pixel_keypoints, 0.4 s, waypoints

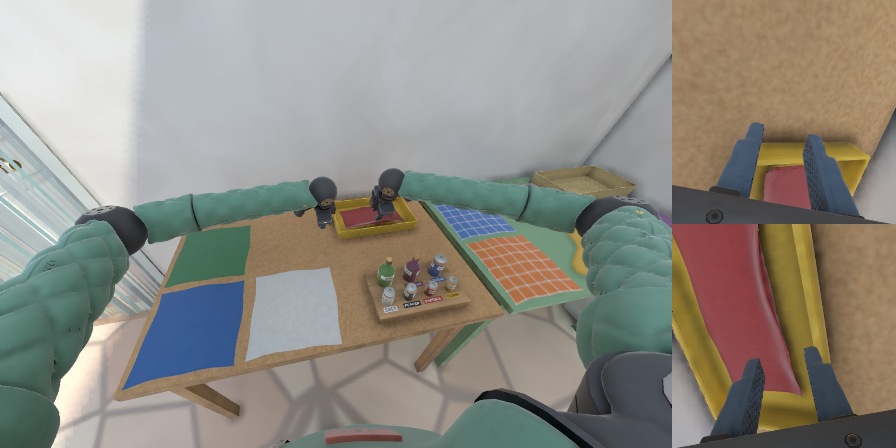R 163 -43 901, -8 43 90, 19 89 -41, 34. L -54 -10 868, -7 43 90, -19 -89 41, 34. Base. Head -12 42. Camera 694, 0 -74 -68

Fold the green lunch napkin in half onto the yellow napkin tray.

R514462494509478495512500483 L451474494454491495455512484 B500500500
